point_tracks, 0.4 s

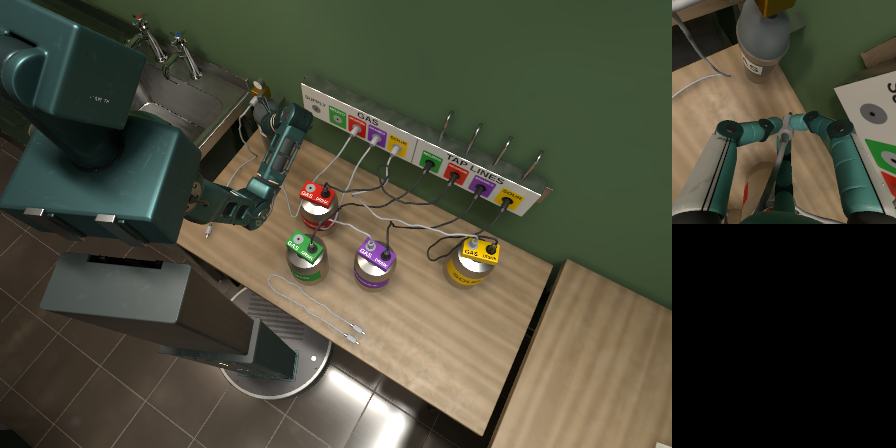R -160 -297 1252, 4 -12 99, 100 -1 -5, 12, tips 0 -11 149, 14 8 150, -13 8 149. Base. Camera 1293, -2 -41 -91
0: (277.3, 124.4, 1.133)
1: (279.4, 129.3, 1.253)
2: (289.4, 129.0, 1.251)
3: (0.000, -0.011, 0.149)
4: (0.014, 0.008, 0.150)
5: (-0.013, 0.008, 0.149)
base: (0.000, 0.000, 0.000)

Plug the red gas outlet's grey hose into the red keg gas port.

0: (278.6, 120.5, 1.120)
1: (278.9, 126.8, 1.240)
2: (291.7, 128.0, 1.239)
3: (-0.002, 0.015, 0.131)
4: (-0.015, -0.008, 0.128)
5: (0.019, -0.016, 0.118)
